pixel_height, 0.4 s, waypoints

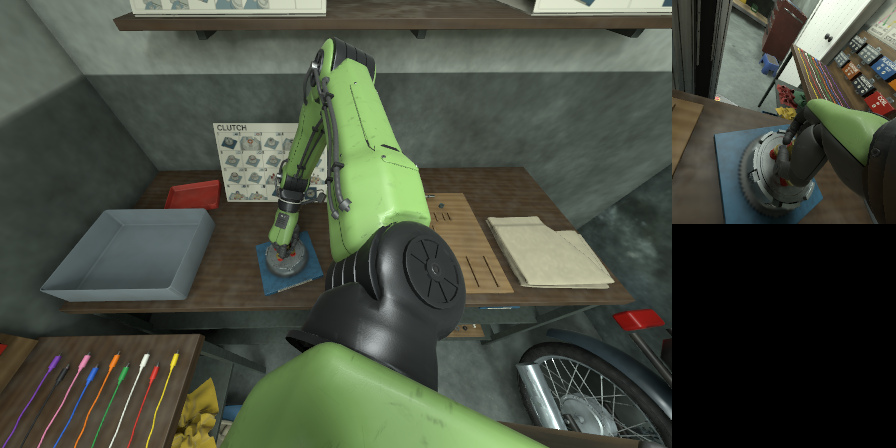R -139 594 361, 0 100 -1, -40 -1 -92, 2, tips 18 34 105, 19 58 108, 7 44 70, -10 41 62. Base. Head -66 52. Camera 689, 0 79 61, 100 0 0

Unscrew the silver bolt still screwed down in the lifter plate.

R290249095500500500504t499497501i499504500m499500504r500499504 B500500500
